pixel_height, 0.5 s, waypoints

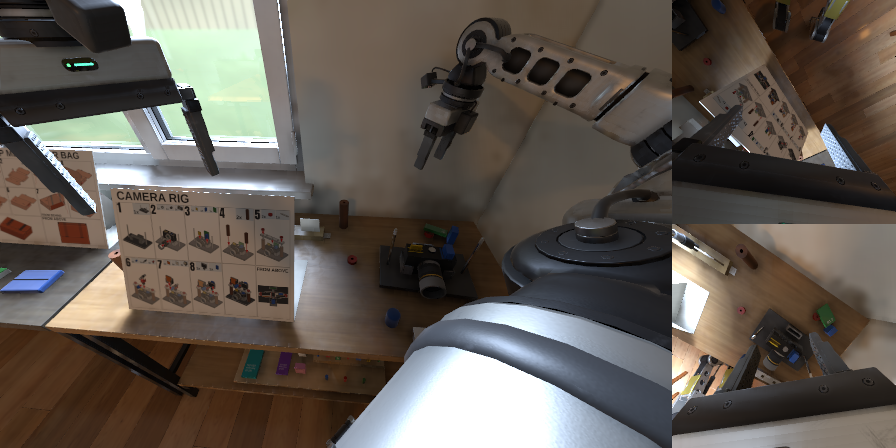R 217 225 487, -10 99 11, 77 0 64, 69. L -202 127 218, 0 100 0, -76 0 -65, 110. Base. Head -40 41. Camera 537, 0 66 75, 100 0 0

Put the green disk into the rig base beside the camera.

R447166271492566511500 L152179410500500500500 B500500500
